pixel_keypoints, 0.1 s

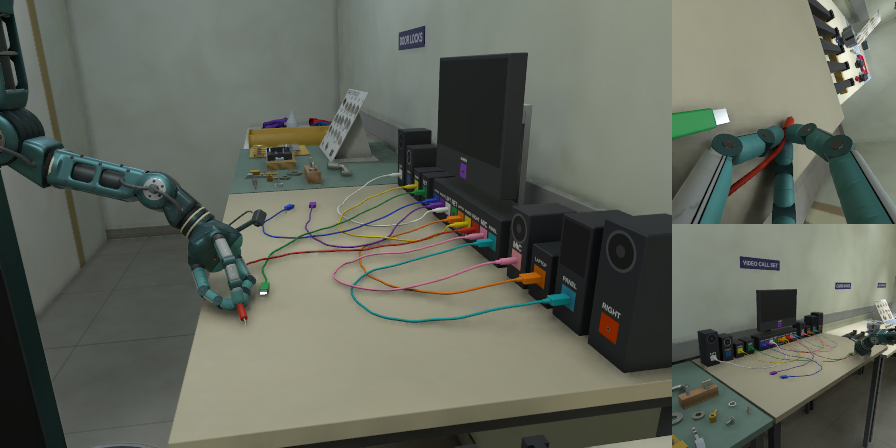R -157 117 767, 44 69 -58, -66 -20 -73, 2, tips 0 -9 153, 10 6 154, -6 4 152. Base. Camera 1210, -3 -95 -30

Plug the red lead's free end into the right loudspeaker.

R377521496403603494395601498t500505497i492495496m501500499 B500500500
